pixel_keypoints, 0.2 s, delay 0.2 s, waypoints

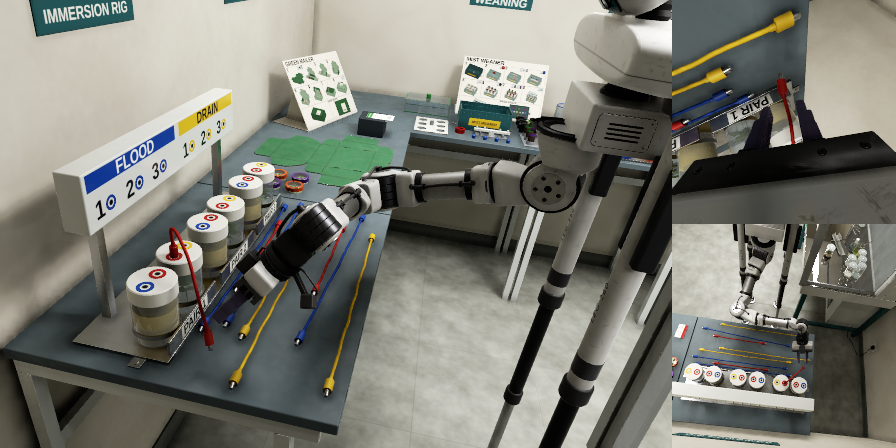R -192 150 857, -72 65 24, -14 20 -97, 34. Camera 668, 8 -87 -48

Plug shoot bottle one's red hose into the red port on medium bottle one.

R430574502390631504378648505
